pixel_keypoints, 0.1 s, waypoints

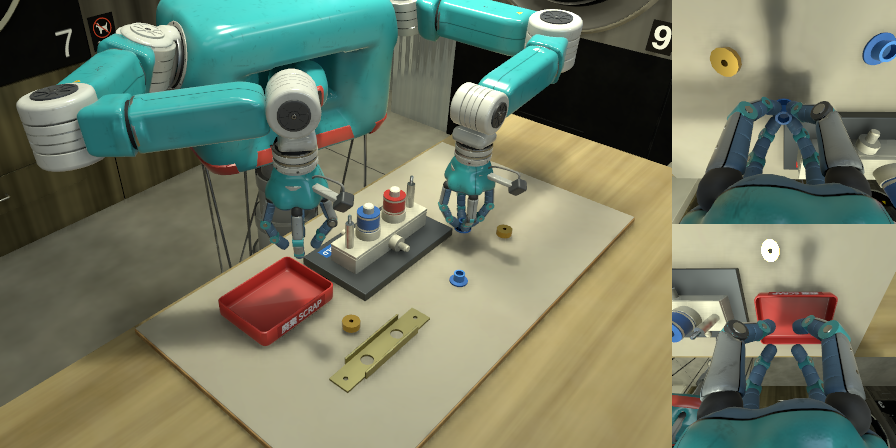R -52 24 909, 1 81 58, -100 2 -2, 30, tips 0 -22 124, 22 0 123, 0 22 123, -21 0 123. L 223 -6 1108, 1 81 59, 4 59 -81, 12, tips 0 12 123, 13 0 123, 0 -13 123, -13 0 123. Base. Camera 1477, -1 -81 -58

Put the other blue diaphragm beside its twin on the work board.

R459416500478523500447524500t500500500i500500500m500500500r500500500 L593482397588581407586568399t500490495i488500494m500514493r513500493 B499500500
